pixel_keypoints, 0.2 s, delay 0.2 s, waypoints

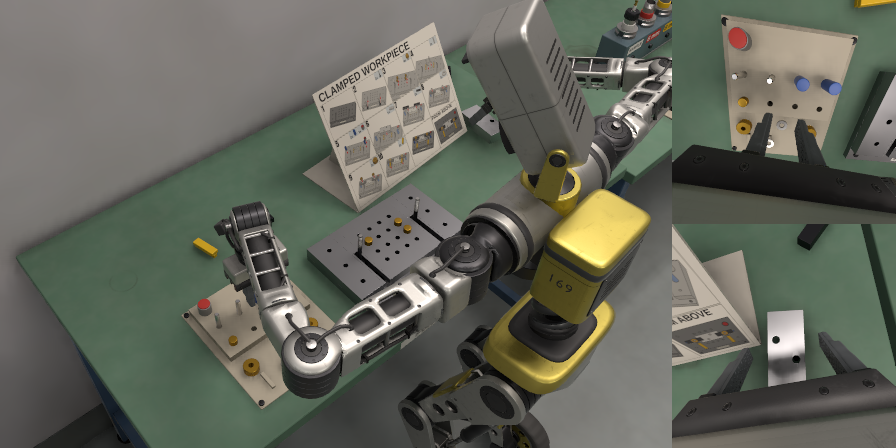R 393 -294 1810, -35 32 88, 72 -51 48, 93. L -146 136 1337, 0 67 74, 82 -42 38, 33. Base. Camera 1185, 1 -68 -74

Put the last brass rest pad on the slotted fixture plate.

R674298500634345500661318500 L390594495408641496384662494 B501500500
